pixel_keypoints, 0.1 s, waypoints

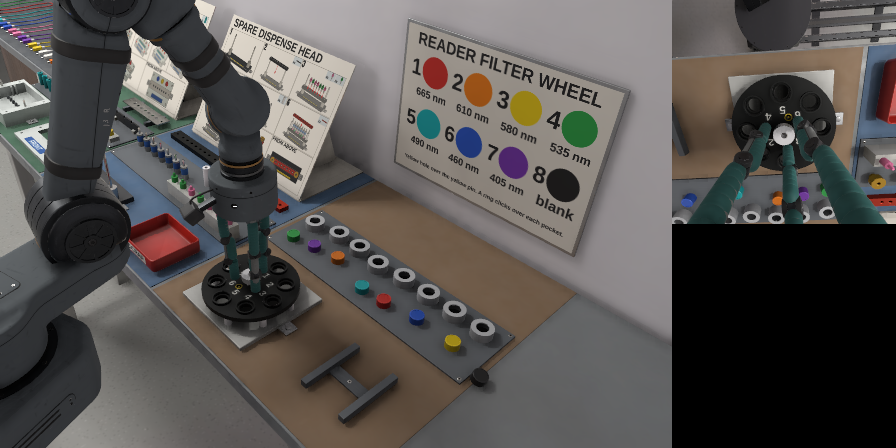R -141 81 988, -2 81 59, -99 -10 11, 40. Base. Camera 705, 3 -81 -59

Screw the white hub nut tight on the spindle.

R410483500432566511397577488 B500500500
